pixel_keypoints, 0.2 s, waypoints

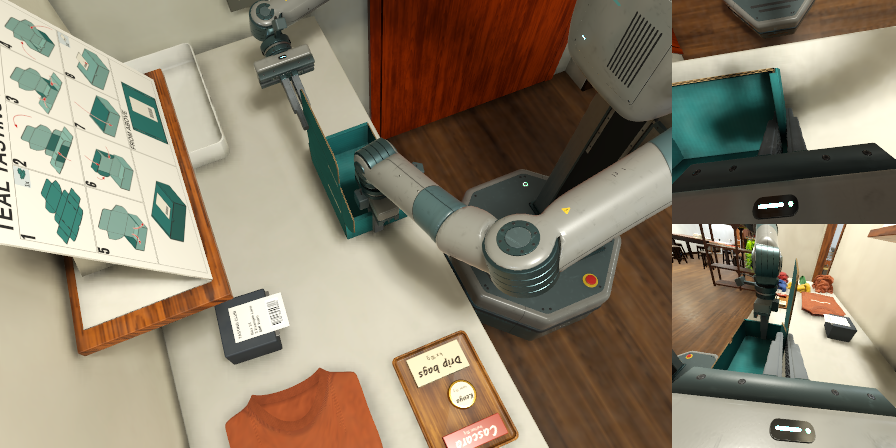R -62 -225 1127, 39 92 -12, -92 37 -13, 6. L 95 0 1196, 7 46 89, 37 81 -45, 9. Base. Camera 1887, -7 -45 -89

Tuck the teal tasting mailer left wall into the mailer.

R451277502475346502467351503 L539461504542504505538494502 B500500500
